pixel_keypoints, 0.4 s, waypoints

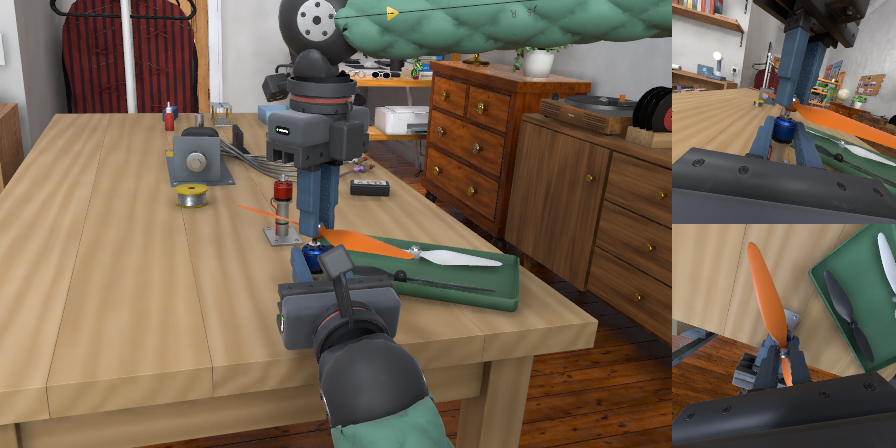R -21 -2 678, -4 94 33, 62 -24 75, 16. L -23 39 690, -26 -48 84, 96 -6 27, 28. Camera 341, 4 -94 -33

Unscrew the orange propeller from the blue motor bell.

R483329501476499507483491494 L507652498486551493469552504
